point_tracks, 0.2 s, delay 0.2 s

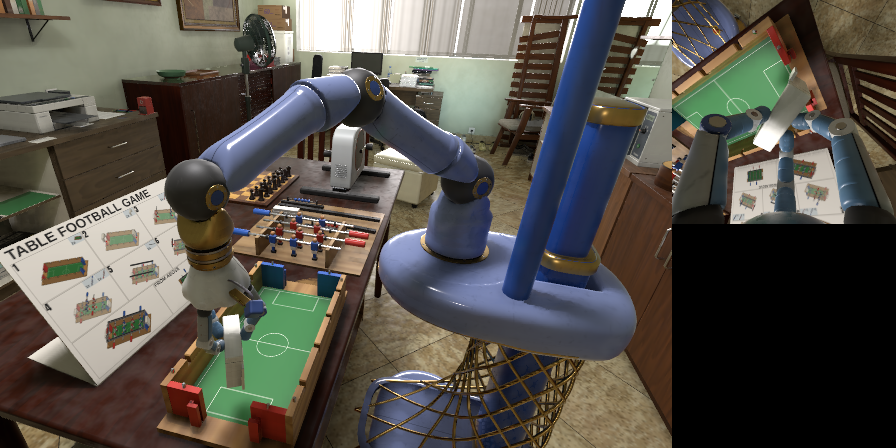R -169 174 586, -1 86 51, -96 14 -26, 23, tips 0 -26 146, 12 11 143, -12 11 143. Base. Camera 620, 3 -89 -45
0: (214.0, 274.3, 0.525)
1: (240.2, 332.2, 0.592)
2: (211.4, 338.3, 0.581)
3: (0.000, -0.026, 0.146)
4: (0.012, 0.011, 0.143)
5: (-0.012, 0.011, 0.143)
base: (0.000, 0.000, 0.000)

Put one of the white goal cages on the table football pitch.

0: (206.7, 287.5, 0.497)
1: (224.8, 343.7, 0.569)
2: (207.9, 354.6, 0.551)
3: (0.000, -0.014, 0.142)
4: (0.007, 0.004, 0.140)
5: (-0.007, 0.004, 0.139)
